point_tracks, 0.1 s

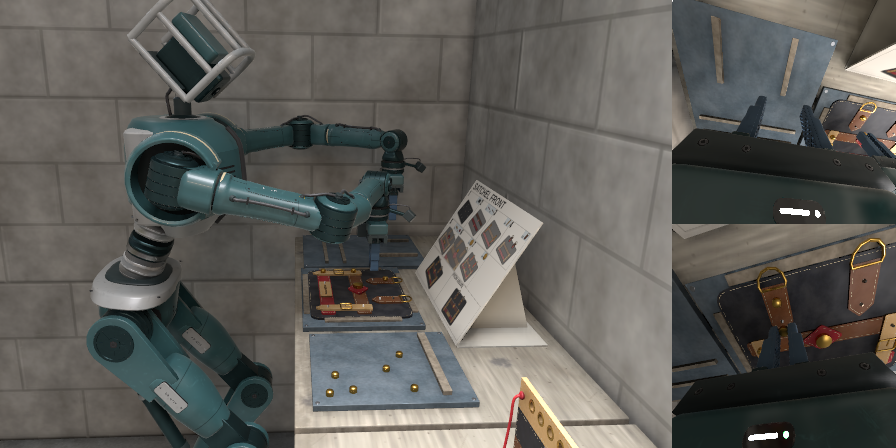R 95 102 1442, -2 96 27, 7 27 -96, 12. L 158 -30 1640, -2 96 26, 6 27 -96, 48. Base. Camera 539, 2 -96 -27
0: (374.5, 217.7, 1.409)
1: (371.9, 261.3, 1.457)
2: (373.6, 265.6, 1.426)
10: (391.7, 171.3, 1.609)
11: (391.7, 215.5, 1.607)
12: (388.2, 209.6, 1.673)
base: (0.000, 0.000, 0.000)

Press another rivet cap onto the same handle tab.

0: (374.4, 220.0, 1.412)
1: (372.0, 263.8, 1.458)
2: (373.3, 267.4, 1.432)
10: (391.7, 171.3, 1.608)
11: (391.7, 215.5, 1.607)
12: (388.2, 209.6, 1.673)
